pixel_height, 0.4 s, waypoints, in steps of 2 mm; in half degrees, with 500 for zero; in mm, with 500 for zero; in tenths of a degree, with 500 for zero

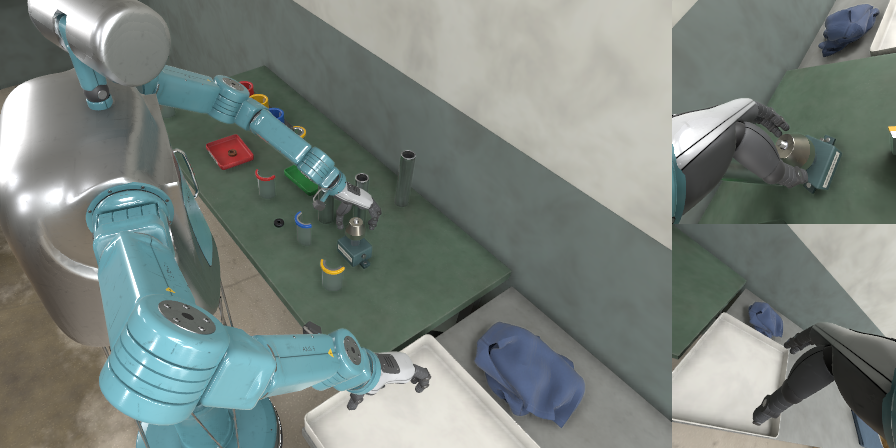R 100 840 423, 0 100 0, 94 0 35, 96, tips 15 -12 123, 21 106 124, 4 106 125. L 74 1006 979, 0 100 0, -99 0 -11, 66, tips 15 -6 124, 24 -86 126, 6 -86 126. Base. Camera 1974, 1 72 70, 100 -2 0

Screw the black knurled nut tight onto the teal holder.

R384391567 L356220490500500500499t500498500i500500500m500501500 B500500500
